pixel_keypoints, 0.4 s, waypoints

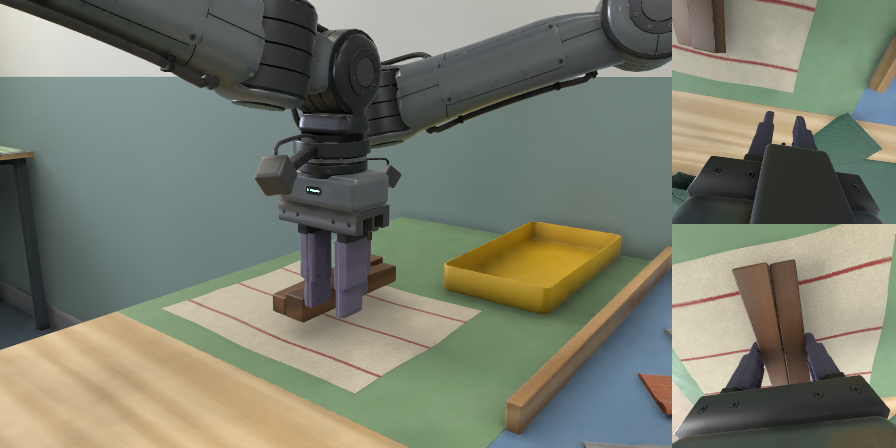R 4 76 787, 1 97 25, 75 16 -64, 55. L -3 70 569, 0 97 25, 76 16 -63, 29. Base. Camera 315, -1 -97 -25

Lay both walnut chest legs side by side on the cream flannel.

R499457483489587468510596500 L498426493520621493481603494
